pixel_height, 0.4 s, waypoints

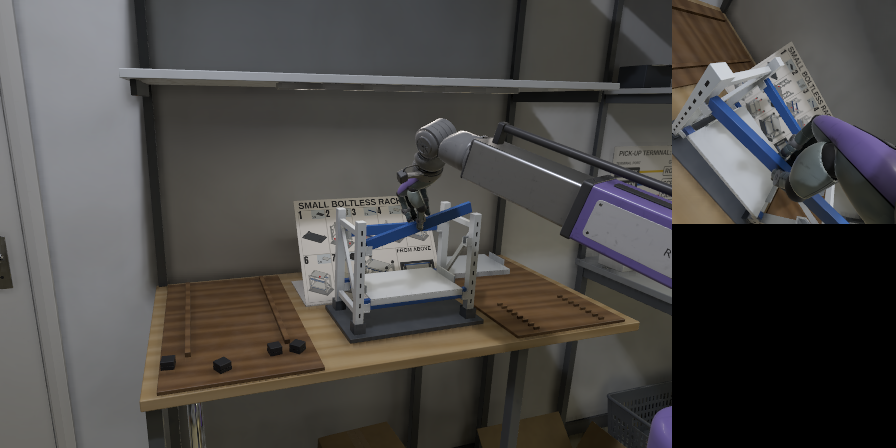R 191 273 1070, 25 97 7, -43 5 90, 7, tips 15 37 122, 21 60 122, 4 58 123, -13 56 119, -27 57 108. Base. Camera 544, 0 25 97, 100 -1 0

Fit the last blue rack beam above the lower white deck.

R415226263497501504493t498518492i500490497m501493497r500497499l500500500
